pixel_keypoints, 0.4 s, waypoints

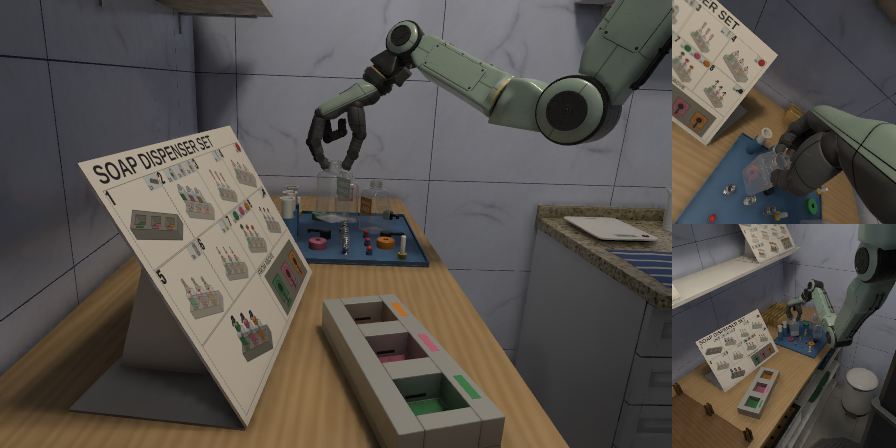R 0 -128 966, -7 95 30, -100 -8 3, 24, tips 19 34 149, 31 78 150, 8 77 150, -14 51 67. Base. Camera 341, 4 -96 -28

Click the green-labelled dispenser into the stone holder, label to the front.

R523316335525424341507420345t500507499i500497499m501497498r500500501 B500500500
